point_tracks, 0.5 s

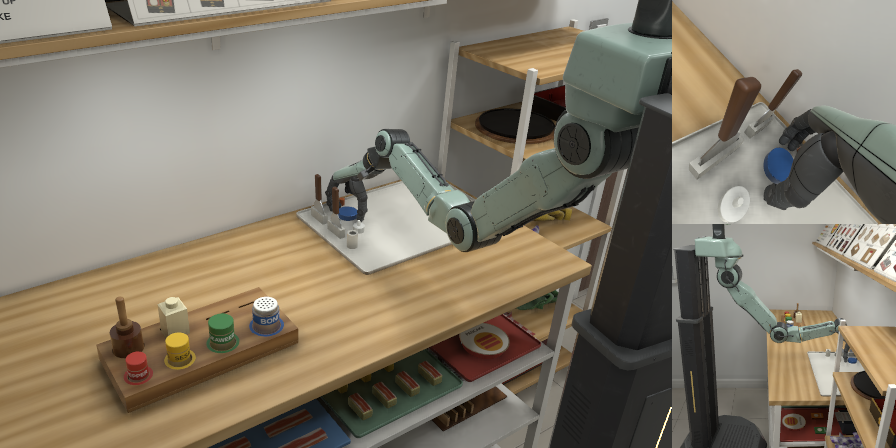R 32 -39 1848, -2 86 51, -74 -36 57, 70, tips 19 11 149, 31 101 150, 8 101 150, -13 49 79. Base. Camera 928, 2 -86 -51
0: (347.8, 169.3, 1.787)
1: (359.2, 214.6, 1.822)
2: (334.4, 203.3, 1.874)
3: (0.019, 0.011, 0.149)
4: (0.031, 0.101, 0.150)
5: (0.008, 0.101, 0.150)
6: (-0.013, 0.049, 0.079)
base: (0.000, 0.000, 0.000)

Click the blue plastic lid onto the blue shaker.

0: (347.8, 169.2, 1.787)
1: (357.0, 213.5, 1.826)
2: (336.5, 204.1, 1.869)
3: (0.019, 0.019, 0.149)
4: (0.031, 0.092, 0.150)
5: (0.008, 0.091, 0.150)
